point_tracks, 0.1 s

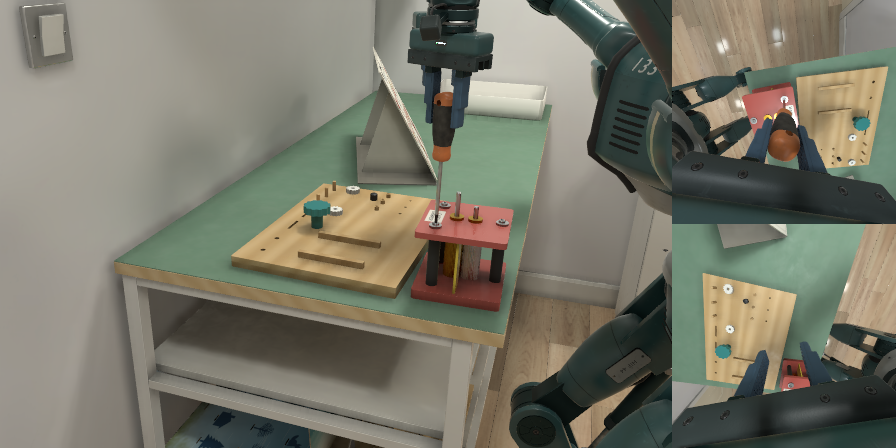R 198 -273 1225, -1 92 39, 100 -2 6, 44. L 158 -156 945, -1 92 39, -75 -27 61, 32. Base. Camera 1310, 1 -92 -39
0: (444.1, 11.8, 1.179)
1: (422.7, 78.5, 1.224)
2: (456.4, 78.3, 1.227)
10: (450.4, 30.5, 0.898)
11: (428.6, 112.9, 0.961)
12: (459.1, 118.9, 0.929)
base: (0.000, 0.000, 0.000)

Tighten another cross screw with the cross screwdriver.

0: (444.2, 11.8, 1.179)
1: (422.8, 78.5, 1.224)
2: (456.5, 78.3, 1.227)
10: (450.1, 35.8, 0.901)
11: (437.9, 119.4, 0.954)
12: (448.9, 121.9, 0.941)
